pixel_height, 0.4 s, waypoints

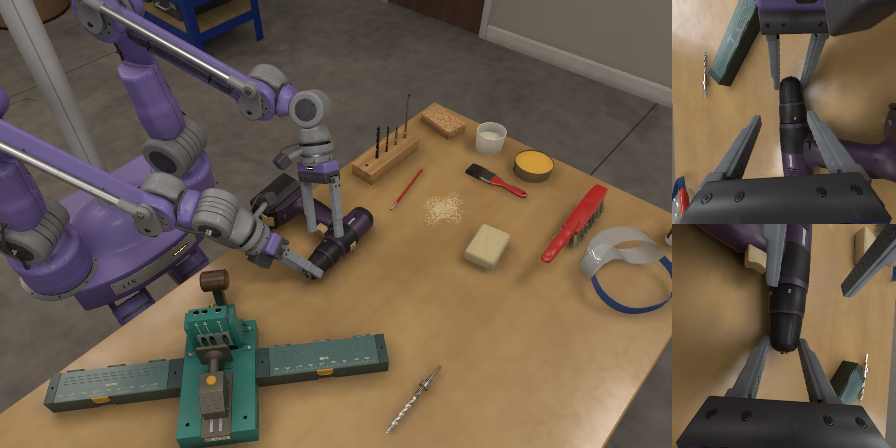R -93 815 611, 62 78 5, 68 -50 -54, 41. L -57 756 671, 7 85 -53, -72 41 56, 68. Camera 847, -3 74 67, 100 5 0

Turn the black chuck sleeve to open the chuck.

R307269033489499485490 L331224099508500507503
